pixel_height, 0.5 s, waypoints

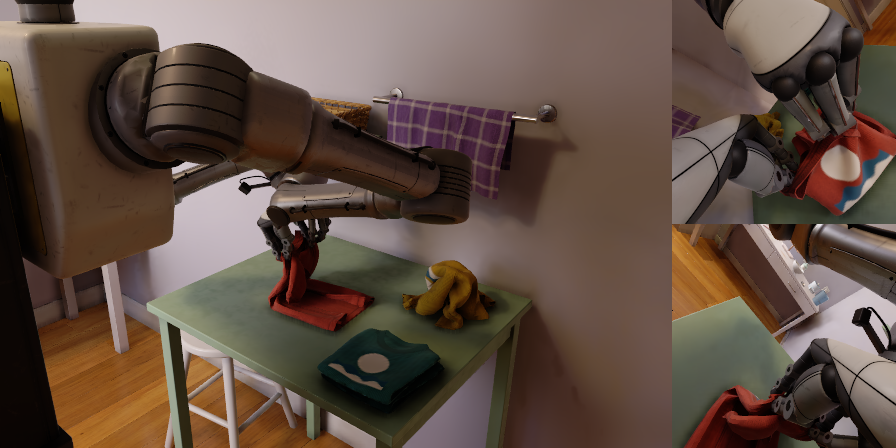R -117 527 1169, 18 96 23, -77 -1 63, 0, tips 17 40 134, 26 55 136, 5 52 135, -11 52 132. L -55 528 1254, 19 96 23, -77 0 63, 0, tips 17 -44 135, 28 -56 136, 7 -56 135, -11 -51 131. Base. Camera 662, 0 36 93, 100 0 0

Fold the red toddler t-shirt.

R302265119498500501500t503531487i495481491m500491495r500501500 L331249117499500501500t504469486i493516493m499509495r500500500 B499500500
